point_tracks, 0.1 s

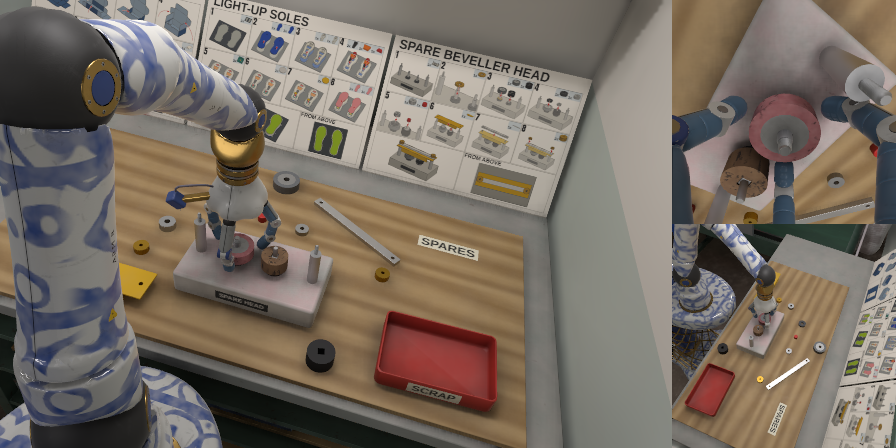R -162 36 868, -13 73 67, 17 -65 74, 66, tips 0 -41 147, 35 21 146, -35 20 147. Base. Camera 721, 13 -73 -67
0: (236.5, 188.3, 0.787)
1: (227.9, 263.3, 0.836)
2: (243.9, 227.4, 0.900)
3: (0.000, -0.041, 0.147)
4: (0.035, 0.021, 0.146)
5: (-0.035, 0.020, 0.147)
base: (0.000, 0.000, 0.000)

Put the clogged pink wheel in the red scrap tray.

0: (236.5, 188.2, 0.787)
1: (228.6, 261.7, 0.839)
2: (243.3, 228.7, 0.897)
3: (0.000, -0.036, 0.147)
4: (0.032, 0.019, 0.146)
5: (-0.031, 0.018, 0.147)
